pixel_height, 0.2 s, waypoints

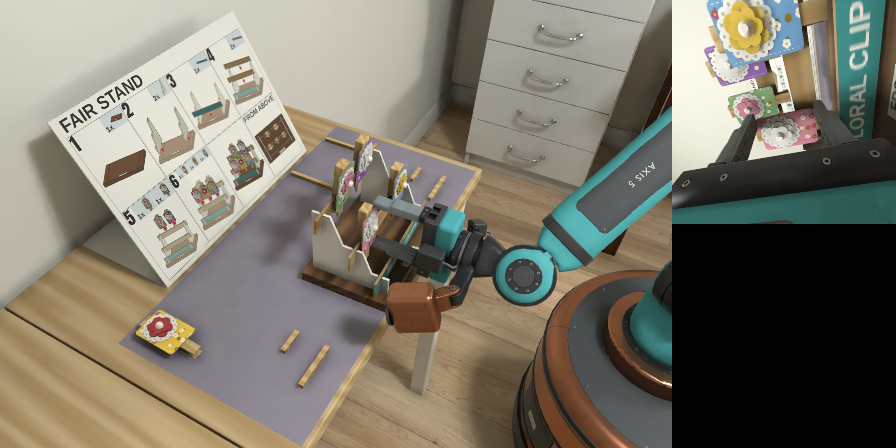R 71 618 652, -89 0 46, -1 100 -1, 71. Base. Camera 720, 0 69 73, 100 0 0

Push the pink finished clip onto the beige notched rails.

R379222103500500500510 B500500500
